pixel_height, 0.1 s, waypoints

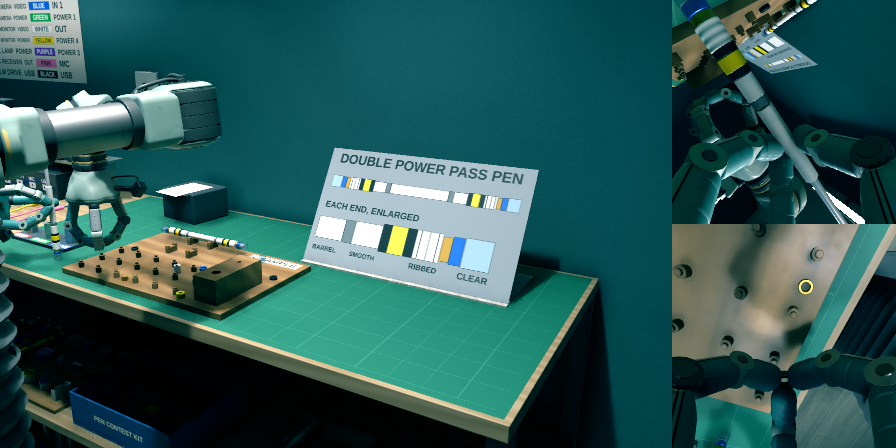R -433 381 1105, 0 100 1, -66 1 -75, 7, tips 0 -11 131, 10 6 131, -10 6 131. L -569 329 1212, 100 -1 1, -1 0 100, 5, tips 0 16 147, 5 -6 143, -6 -6 143. Base. Camera 446, 0 29 96, 100 0 0

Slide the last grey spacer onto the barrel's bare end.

R087212124500542500494t500506496i491495493m510495493 L047205114499500501495t500480489i486511489m515511489 B500500500
